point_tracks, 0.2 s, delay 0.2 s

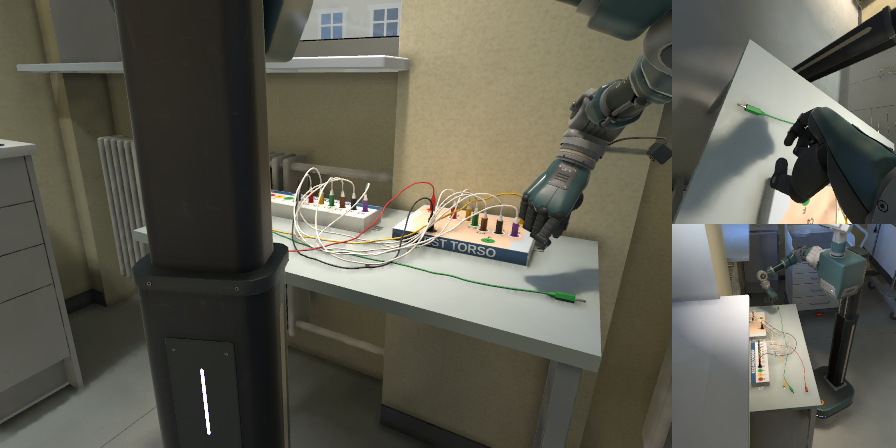R 372 32 737, 6 81 59, -74 43 -52, 9, tips 18 30 106, 18 65 108, 7 43 74, -10 40 66, -21 39 59. Base. Camera 338, 1 -95 -32
0: (566.1, 182.1, 0.666)
1: (551.6, 237.6, 0.745)
2: (543.7, 245.1, 0.730)
3: (0.018, 0.030, 0.106)
4: (0.018, 0.065, 0.108)
5: (0.007, 0.043, 0.074)
6: (-0.010, 0.040, 0.066)
7: (-0.021, 0.039, 0.059)
base: (0.000, 0.000, 0.000)

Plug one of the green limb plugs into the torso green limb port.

0: (547.4, 194.6, 0.669)
1: (559.7, 260.0, 0.708)
2: (557.3, 267.4, 0.686)
3: (0.017, 0.030, 0.106)
4: (0.017, 0.064, 0.107)
5: (0.007, 0.044, 0.074)
6: (-0.010, 0.041, 0.066)
